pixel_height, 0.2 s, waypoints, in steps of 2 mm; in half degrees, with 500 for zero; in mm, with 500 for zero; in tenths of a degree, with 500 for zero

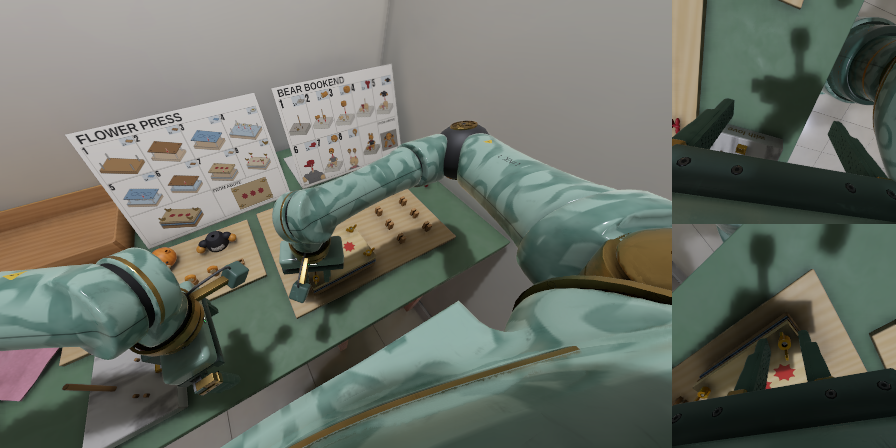R -43 458 208, 0 100 1, -99 0 -10, 34. L -189 406 69, 1 100 0, 55 0 -84, 110. Base. Camera 1351, 0 79 61, 100 0 0

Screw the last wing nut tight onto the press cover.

R315276446501486500512 L218342472 B500500500
